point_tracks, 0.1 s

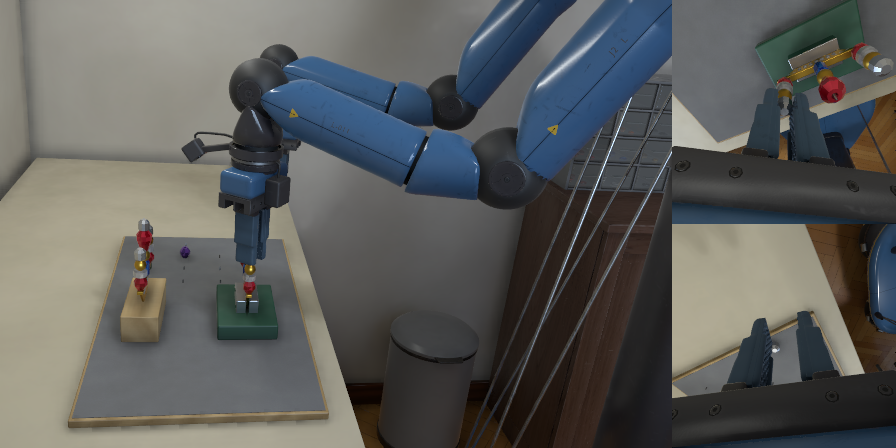R -125 -83 1302, -9 93 36, 99 14 -10, 26. L -117 38 917, -9 93 36, 42 -29 86, 14. Camera 514, 9 -93 -36
0: (274.7, 120.0, 1.259)
1: (259.5, 179.1, 1.304)
2: (282.6, 182.1, 1.300)
10: (254.3, 167.0, 0.874)
11: (256.5, 246.8, 0.932)
12: (243.3, 254.8, 0.903)

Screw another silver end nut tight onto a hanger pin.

0: (275.0, 120.1, 1.260)
1: (259.8, 180.9, 1.295)
2: (282.9, 180.6, 1.310)
10: (254.8, 169.4, 0.876)
11: (254.3, 250.5, 0.928)
12: (246.4, 255.3, 0.910)
